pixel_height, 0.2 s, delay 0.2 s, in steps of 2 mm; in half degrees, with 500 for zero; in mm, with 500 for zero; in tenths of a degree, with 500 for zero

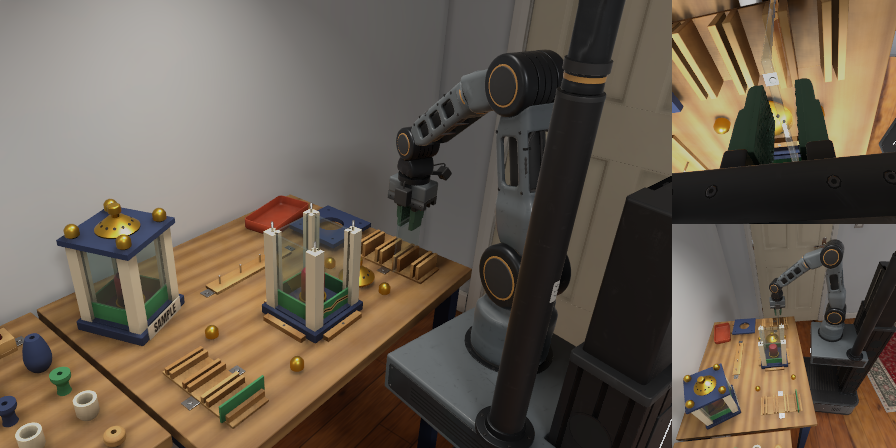R 180 614 1151, -1 100 0, 76 1 -65, 20. Base. Camera 1516, 1 48 88, 100 -2 0

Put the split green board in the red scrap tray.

R408204473501500501494 B500500500
